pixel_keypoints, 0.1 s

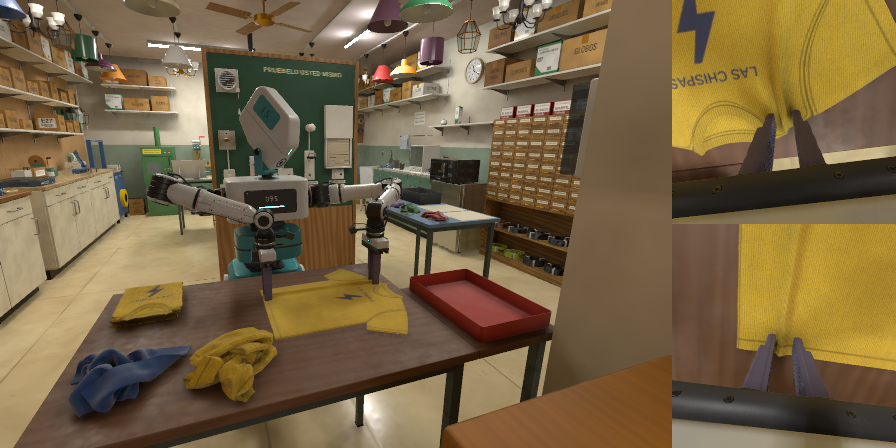R -227 234 1103, -1 97 24, 34 23 -91, 25. L 139 205 1231, 0 97 23, -34 -22 91, 24. Base. Camera 1306, 0 -97 -24

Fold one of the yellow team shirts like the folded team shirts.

R430554501429599505432610497 L537536501533578505540585497 B500500500
